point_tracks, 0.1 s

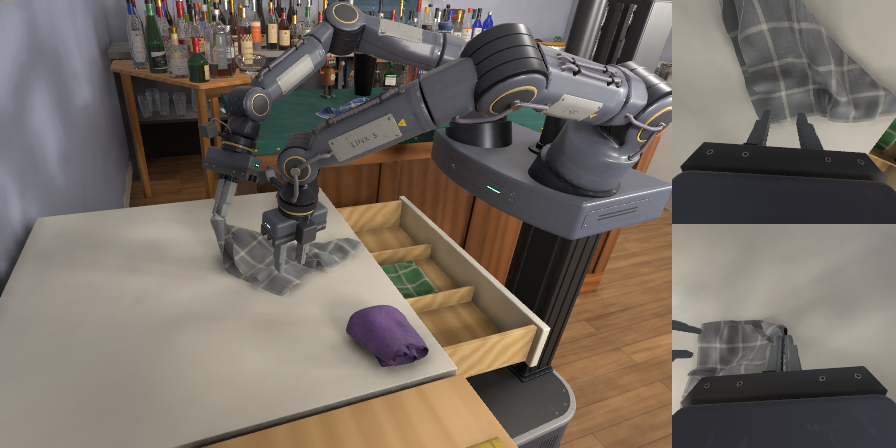R -236 -28 890, -27 96 3, -88 -26 39, 2. L -87 70 826, -15 79 60, 77 -29 57, 37. Base. Camera 1301, 4 -87 -49
0: (235.0, 152.3, 0.886)
1: (224.0, 210.5, 0.885)
2: (215.5, 207.8, 0.894)
10: (295.3, 209.1, 0.755)
11: (301.3, 255.2, 0.843)
12: (276.5, 265.2, 0.810)
base: (0.000, 0.000, 0.000)

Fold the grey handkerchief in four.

0: (235.0, 152.3, 0.886)
1: (224.4, 210.6, 0.885)
2: (215.1, 207.7, 0.894)
10: (296.0, 209.8, 0.757)
11: (301.0, 255.8, 0.844)
12: (276.7, 266.1, 0.811)
